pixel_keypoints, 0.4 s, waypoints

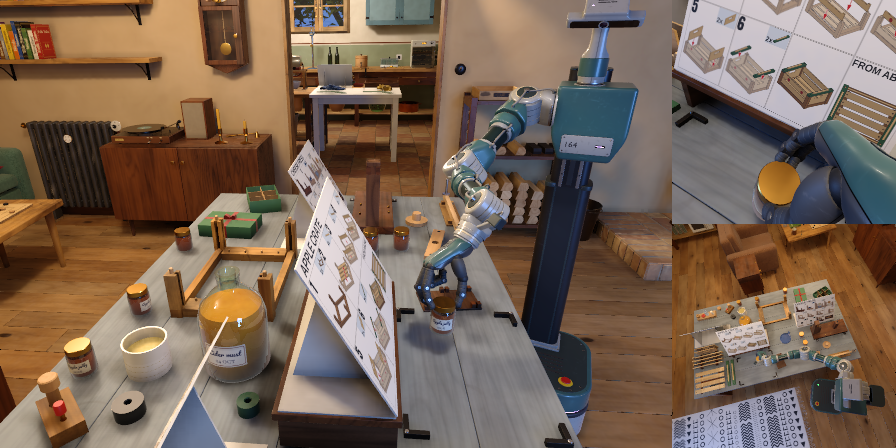R 230 166 955, 3 100 -1, -100 2 -4, 42, tips 15 18 124, 24 75 125, 7 76 125, -10 40 58, -21 40 53. Base. Camera 656, -1 -92 -40

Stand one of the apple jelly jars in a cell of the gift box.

R620471501634553504613555501t502519496i499489498m500491498r499502498l500501499 B500500500
